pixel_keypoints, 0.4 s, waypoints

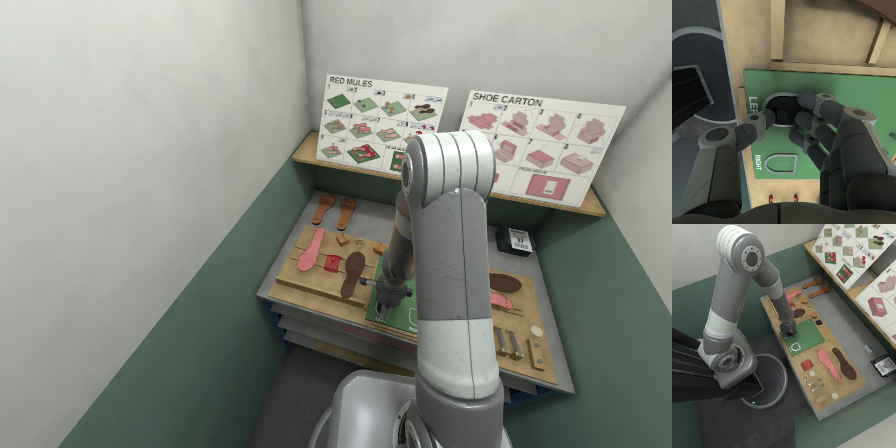R 177 292 904, 1 66 75, 30 -72 63, 27, tips 0 -24 176, 30 26 179, 0 26 179, -30 19 177. Base. Camera 1710, 0 -68 -73

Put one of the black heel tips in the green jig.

R553598500547632496549610504t500494500i500502499m500502499r500509501 B500500499
